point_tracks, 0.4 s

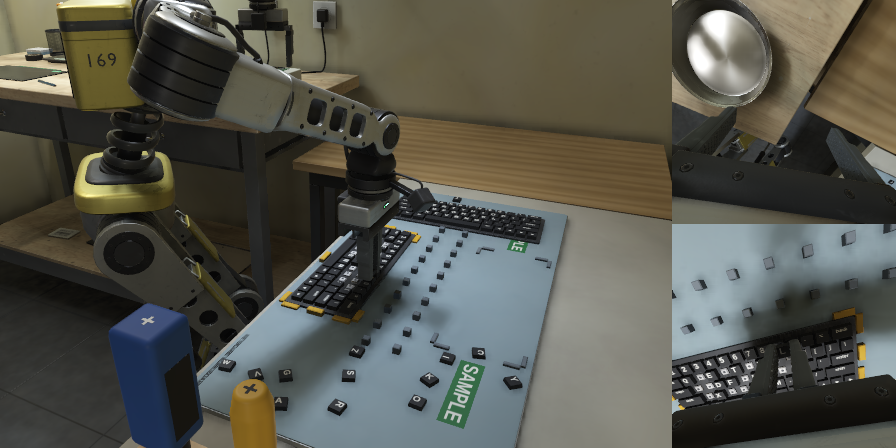R 49 65 823, 1 90 43, -46 38 -80, 16. L -174 -403 1361, 0 90 43, 98 8 -18, 110. Base. Camera 452, 0 -90 -43
0: (369.5, 192.1, 0.772)
1: (372.9, 261.5, 0.837)
2: (363.0, 272.2, 0.809)
10: (261.9, 7.8, 1.310)
11: (290.1, 60.6, 1.350)
12: (239.6, 59.0, 1.373)
base: (0.000, 0.000, 0.000)

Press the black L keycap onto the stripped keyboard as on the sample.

0: (342.3, 193.5, 0.784)
1: (346.6, 261.9, 0.849)
2: (336.9, 272.3, 0.820)
10: (261.9, 7.8, 1.310)
11: (290.1, 60.6, 1.350)
12: (239.7, 59.0, 1.373)
